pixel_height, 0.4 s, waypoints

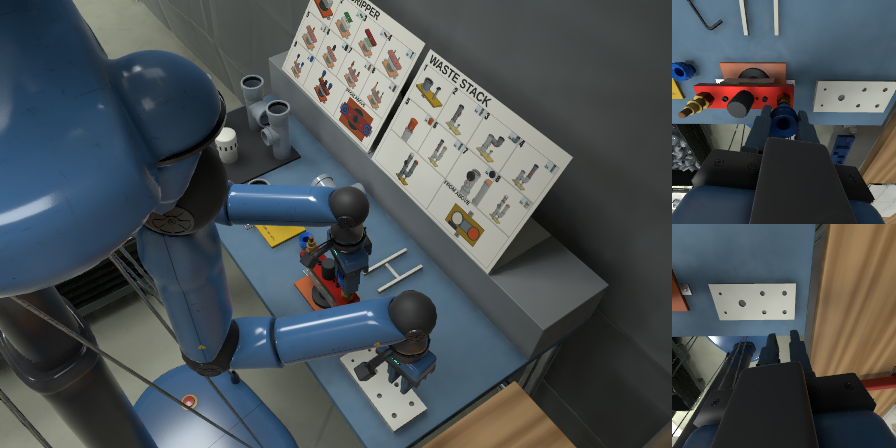R 116 1041 500, 0 100 0, 70 0 -72, 19. L 20 1047 727, 0 100 0, 40 0 -92, 36. Base. Camera 1204, 0 77 64, 100 0 0

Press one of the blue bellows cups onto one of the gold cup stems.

R400379163500500500500 L346282145500500500464 B500500500
